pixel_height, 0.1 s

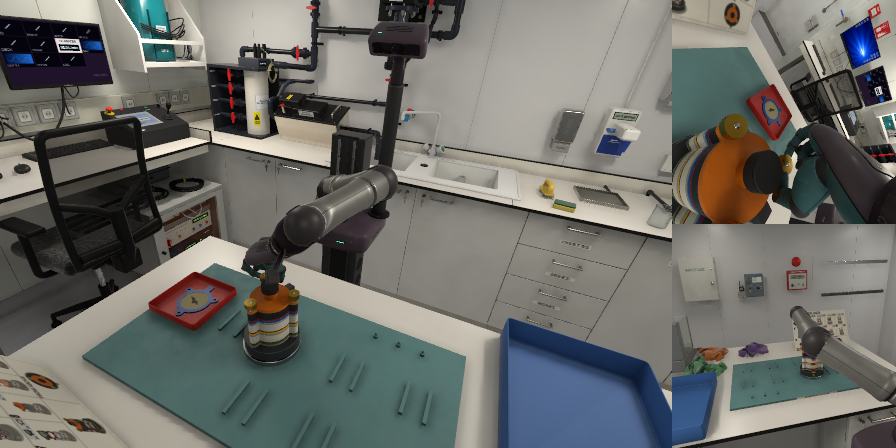R -136 498 626, 9 94 33, -96 -1 29, 9, tips 16 30 107, 18 64 108, 6 45 63, -10 42 56, -22 42 51. Base. Camera 661, 3 47 88, 100 -6 0

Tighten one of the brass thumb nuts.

R266278163501514499491t505524485i506474483m500499500r500500500l501500500 B500500500
